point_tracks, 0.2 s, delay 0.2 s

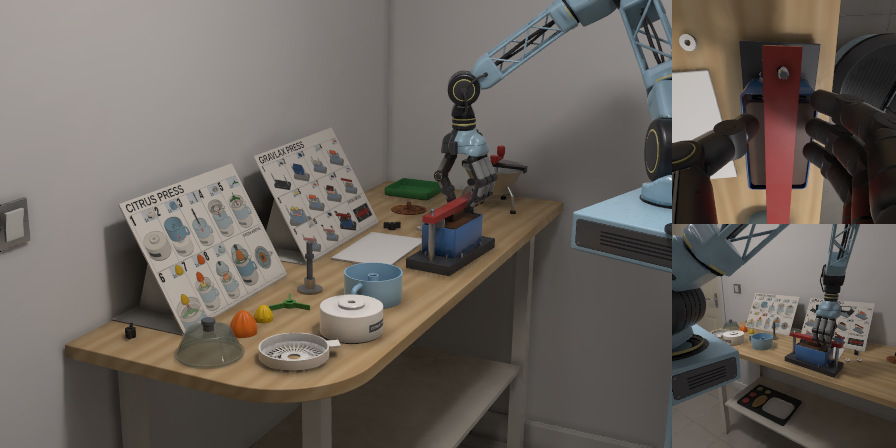R 328 -70 2575, 4 97 26, 84 11 -54, 46, tips 0 -37 176, 30 33 178, 0 32 178, -30 33 178. Base. Camera 813, 0 -96 -28
0: (463.1, 149.3, 2.544)
1: (451.7, 194.3, 2.593)
2: (475.0, 196.7, 2.557)
3: (0.000, -0.037, 0.176)
4: (0.030, 0.033, 0.178)
5: (0.000, 0.032, 0.178)
6: (-0.030, 0.033, 0.178)
base: (0.000, 0.000, 0.000)

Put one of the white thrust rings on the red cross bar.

0: (463.6, 141.1, 2.538)
1: (452.5, 186.4, 2.586)
2: (475.2, 188.7, 2.552)
3: (0.000, -0.035, 0.176)
5: (0.000, 0.033, 0.178)
